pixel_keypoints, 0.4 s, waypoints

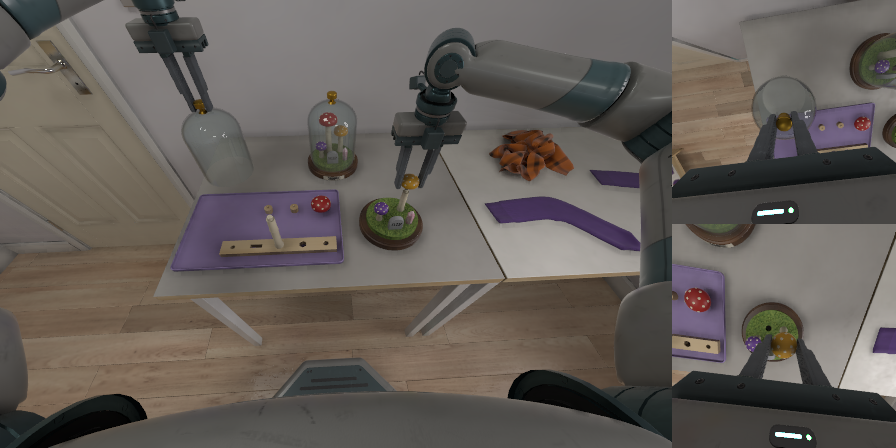R 181 -104 581, 0 62 79, 100 -4 3, 45. L -342 -300 594, 0 61 79, 100 -4 3, 27. Base. Head -3 52. Camera 535, 0 -61 -79

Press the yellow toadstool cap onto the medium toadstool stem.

R585378515560442513582440512 L339236498368321497360321499
